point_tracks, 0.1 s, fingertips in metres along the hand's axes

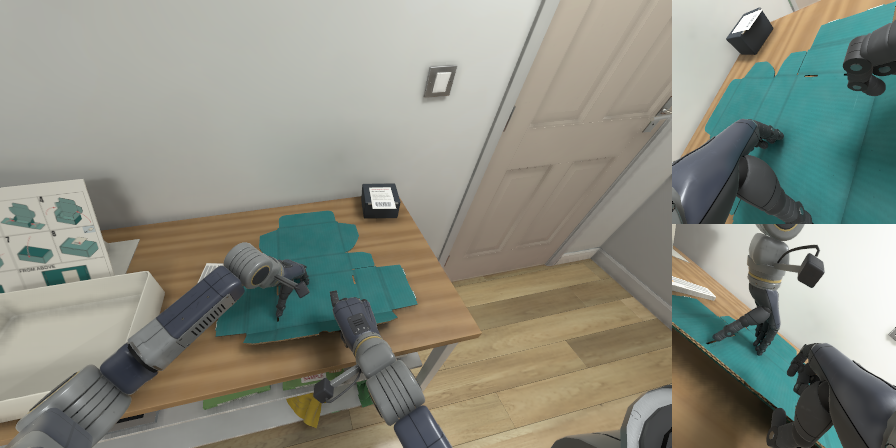R 7 220 637, -16 32 93, -30 -92 27, 29, tips 15 16 107, 16 77 108, 6 44 74, -10 40 66, -22 39 59. L -113 187 722, -7 79 61, -46 52 -72, 96, tips 15 11 123, 21 -106 124, 4 -109 124, -13 -107 122, -28 -104 102. Base. Camera 659, 0 -72 -69
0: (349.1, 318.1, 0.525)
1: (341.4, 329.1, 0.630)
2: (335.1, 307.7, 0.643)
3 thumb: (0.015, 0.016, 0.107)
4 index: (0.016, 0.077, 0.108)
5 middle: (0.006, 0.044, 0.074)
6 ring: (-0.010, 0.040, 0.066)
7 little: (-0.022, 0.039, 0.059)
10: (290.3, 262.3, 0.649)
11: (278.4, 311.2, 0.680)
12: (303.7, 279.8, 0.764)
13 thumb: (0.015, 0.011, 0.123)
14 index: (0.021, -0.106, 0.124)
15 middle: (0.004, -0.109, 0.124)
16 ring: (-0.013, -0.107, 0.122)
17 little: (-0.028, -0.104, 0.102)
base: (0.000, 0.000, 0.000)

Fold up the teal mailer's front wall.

0: (348.7, 312.5, 0.530)
1: (340.2, 321.6, 0.638)
2: (334.3, 301.1, 0.648)
3 thumb: (0.015, 0.017, 0.106)
7 little: (-0.021, 0.039, 0.060)
10: (295.9, 256.3, 0.666)
11: (279.9, 306.9, 0.676)
12: (303.3, 282.9, 0.766)
13 thumb: (0.015, 0.012, 0.123)
15 middle: (0.005, -0.099, 0.126)
